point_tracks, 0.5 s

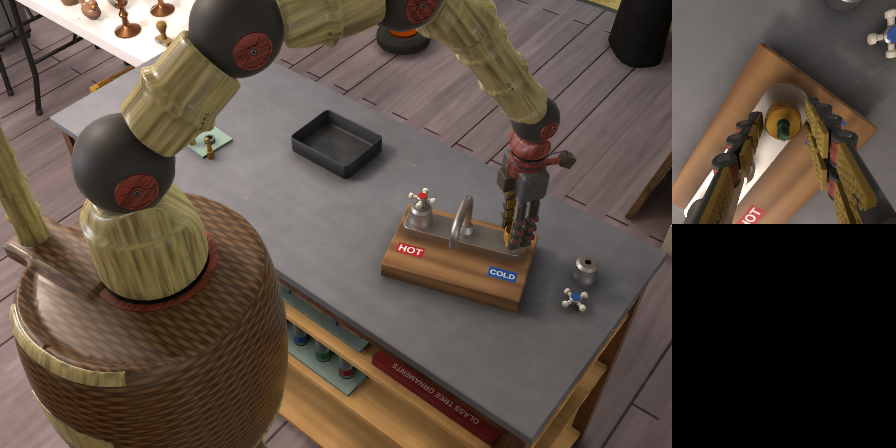R 351 11 1464, 4 69 72, 27 69 -67, 43. Base. Camera 1178, -4 -69 -72
0: (521.4, 184.4, 1.377)
1: (506.1, 217.9, 1.485)
2: (520.0, 240.0, 1.442)
base: (0.000, 0.000, 0.000)

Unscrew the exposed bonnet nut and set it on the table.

0: (521.7, 184.0, 1.377)
1: (514.9, 217.3, 1.484)
2: (511.4, 239.9, 1.442)
